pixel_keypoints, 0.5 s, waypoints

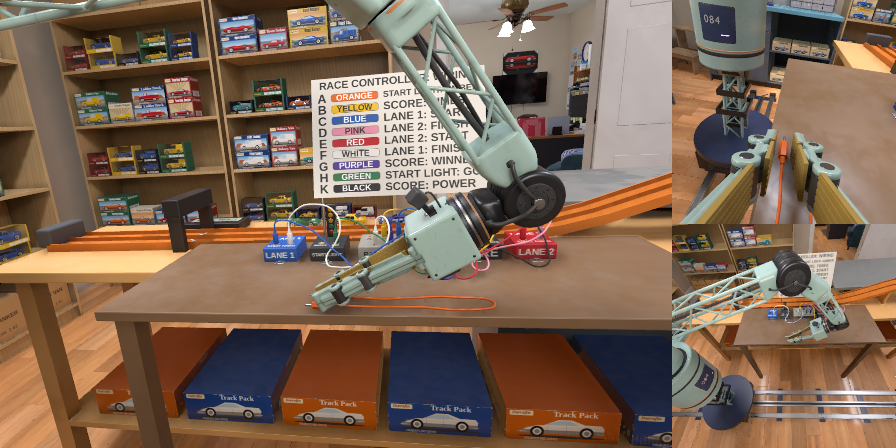R -10 115 659, -84 48 24, 13 -25 96, 20. Base. Camera 303, -7 -97 -25

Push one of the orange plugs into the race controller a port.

R556554501493607514494599487
